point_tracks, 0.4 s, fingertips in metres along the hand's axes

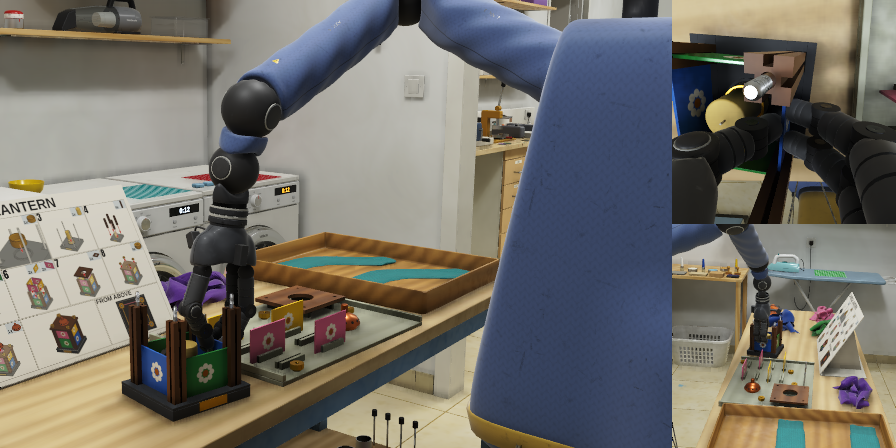R -191 176 1299, -13 99 9, 69 3 72, 0, tips 0 -11 176, 15 9 177, -15 9 178. Camera 506, 2 -98 -19
0: (221.7, 260.0, 1.288)
1: (207.2, 336.2, 1.291)
2: (217.5, 335.4, 1.306)
3 thumb: (0.000, -0.011, 0.176)
4 index: (0.015, 0.009, 0.177)
5 middle: (-0.015, 0.009, 0.178)

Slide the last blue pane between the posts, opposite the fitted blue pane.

0: (221.9, 262.0, 1.288)
1: (207.3, 338.3, 1.290)
2: (217.6, 337.5, 1.305)
3 thumb: (0.000, -0.012, 0.176)
4 index: (0.015, 0.010, 0.177)
5 middle: (-0.015, 0.010, 0.178)
